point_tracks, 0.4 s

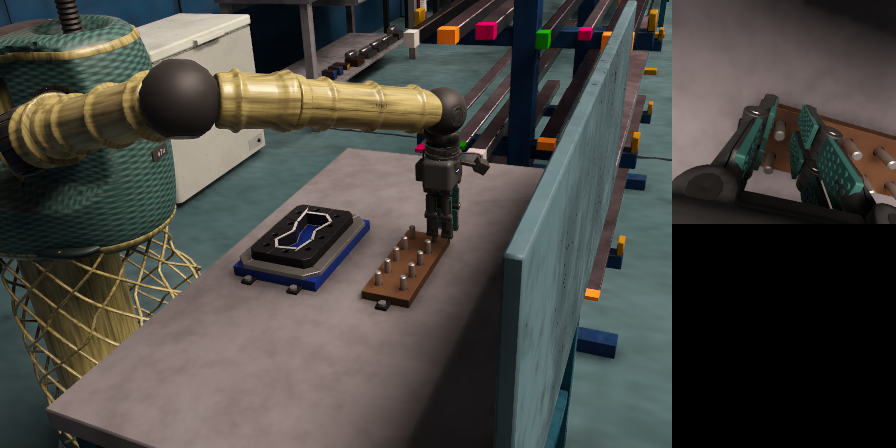R 209 1 1312, 8 88 47, -44 45 -78, 24. Base. Camera 687, -8 -88 -47
0: (441.5, 167.1, 1.257)
1: (445.1, 218.5, 1.330)
2: (438.1, 228.6, 1.295)
base: (0.000, 0.000, 0.000)

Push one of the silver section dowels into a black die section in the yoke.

0: (441.1, 169.6, 1.259)
1: (445.0, 220.8, 1.332)
2: (438.1, 230.9, 1.298)
